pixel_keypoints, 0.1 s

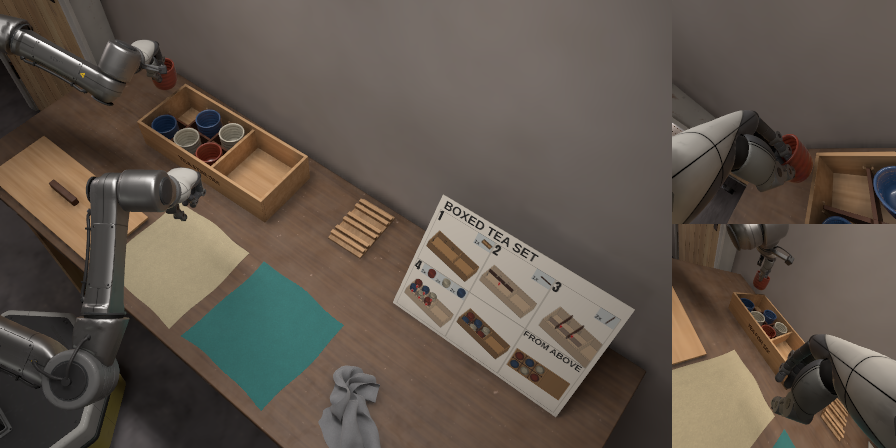R -324 -33 1335, 2 57 82, 23 -80 55, 21, tips 16 32 134, 25 69 135, 7 69 135, -11 43 71. L -466 -391 1629, 2 38 92, -1 92 -38, 1, tips 17 -42 134, 26 -58 136, 6 -60 135, -11 -46 60. Base. Camera 1300, -2 -56 -83

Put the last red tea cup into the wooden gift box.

R337423500346487500353464500t500500500i500500500r500500500 L319239494332286495333280493t501480492i497512495m500510495r500500500
